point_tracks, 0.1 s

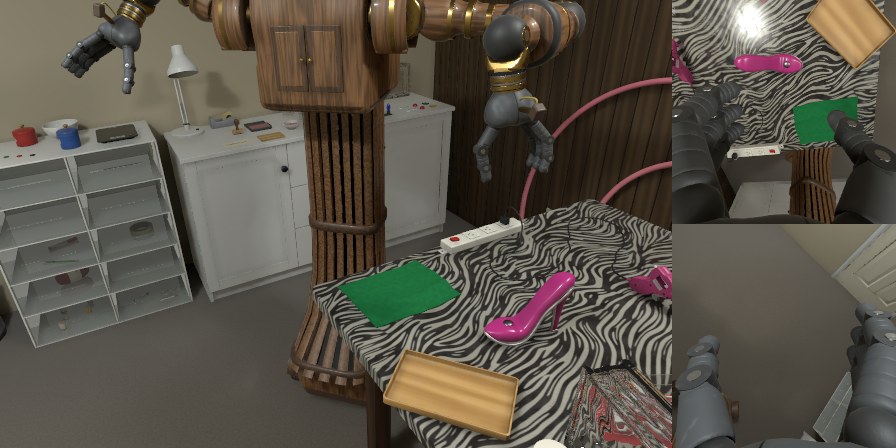R -537 -336 1115, -39 91 -12, -91 -37 18, 126, tips 0 -75 145, 23 74 147, 0 74 147, -23 74 147. L 336 -108 931, 18 91 38, -97 23 -8, 85, tips 0 53 145, 23 -49 147, 0 -49 147, -23 -49 147. Camera 1520, -5 -88 -47
0: (122.6, 30.1, 1.129)
1: (126.0, 85.8, 1.102)
2: (73.2, 65.7, 1.128)
3: (0.000, -0.075, 0.145)
4: (0.023, 0.074, 0.147)
5: (0.000, 0.074, 0.147)
6: (-0.023, 0.074, 0.147)
10: (508.4, 103.0, 0.885)
11: (485.5, 172.1, 0.926)
12: (537.3, 160.0, 0.935)
13: (0.000, 0.053, 0.145)
14: (0.023, -0.049, 0.147)
15: (0.000, -0.049, 0.147)
16: (-0.023, -0.049, 0.147)

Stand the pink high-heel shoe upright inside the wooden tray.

0: (122.7, 30.1, 1.129)
1: (126.0, 85.9, 1.102)
2: (73.3, 65.8, 1.128)
10: (505.3, 121.7, 0.904)
11: (489.1, 190.4, 0.935)
12: (533.7, 175.3, 0.957)
13: (0.000, 0.052, 0.145)
14: (0.023, -0.048, 0.147)
15: (0.000, -0.048, 0.147)
16: (-0.023, -0.048, 0.147)
